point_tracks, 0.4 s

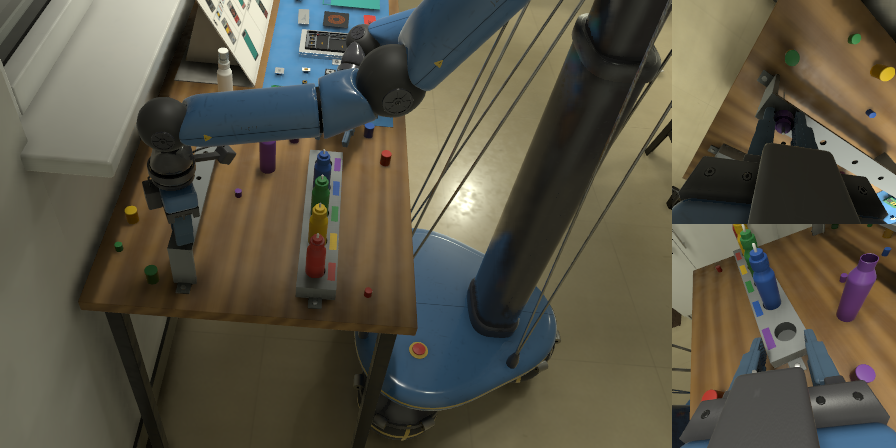R -8 -183 1277, -30 93 -20, -95 -27 14, 50. L -256 10 1020, -8 67 74, -39 -70 59, 24. Base. Camera 891, 8 -67 -74
0: (348.1, 83.9, 1.301)
1: (347.1, 139.4, 1.272)
2: (315.1, 130.9, 1.282)
10: (172.6, 176.9, 0.931)
11: (177.8, 219.7, 1.033)
12: (184.4, 238.7, 1.007)
base: (0.000, 0.000, 0.000)

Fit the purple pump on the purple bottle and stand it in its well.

0: (348.0, 83.9, 1.301)
1: (347.1, 139.4, 1.272)
2: (315.1, 130.9, 1.282)
10: (169.7, 158.5, 0.904)
11: (177.1, 209.4, 0.999)
12: (180.2, 218.1, 0.987)
